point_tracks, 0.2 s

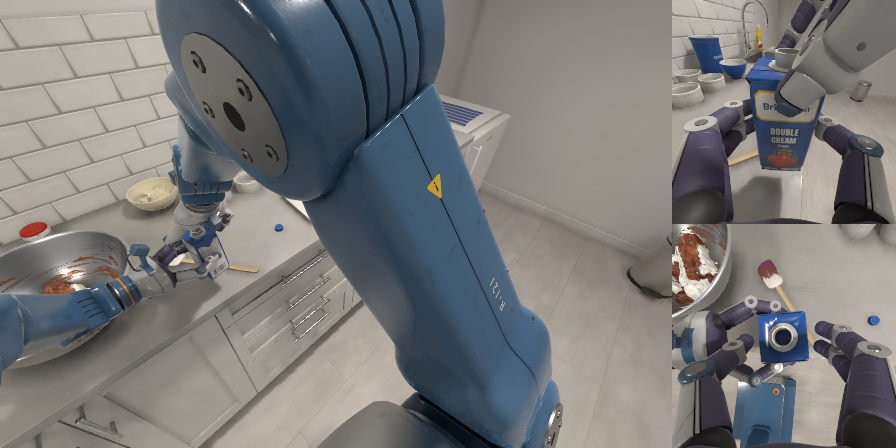R -289 20 585, -42 42 81, 61 -52 59, 67, tips 0 -43 145, 12 42 147, -12 42 147. L -297 60 625, 57 -41 71, 81 40 -42, 49, tips 0 34 145, 12 -32 146, -12 -32 146. Camera 614, 1 -74 -68
0: (199.9, 205.6, 0.488)
1: (178.9, 244.0, 0.559)
2: (216.4, 221.5, 0.611)
3: (0.000, -0.043, 0.145)
4: (0.012, 0.042, 0.147)
5: (-0.012, 0.042, 0.147)
10: (147.5, 278.7, 0.539)
11: (213.2, 256.2, 0.610)
12: (194.5, 242.8, 0.639)
13: (0.000, 0.034, 0.145)
14: (0.012, -0.032, 0.146)
15: (-0.012, -0.032, 0.146)

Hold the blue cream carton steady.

0: (203.3, 180.7, 0.475)
1: (184.1, 224.8, 0.547)
2: (223.4, 204.5, 0.597)
3: (0.000, -0.044, 0.145)
4: (0.012, 0.043, 0.147)
10: (147.1, 278.6, 0.538)
11: (210.9, 254.6, 0.612)
12: (196.1, 244.0, 0.635)
13: (0.000, 0.020, 0.142)
14: (0.012, -0.021, 0.144)
15: (-0.012, -0.021, 0.144)
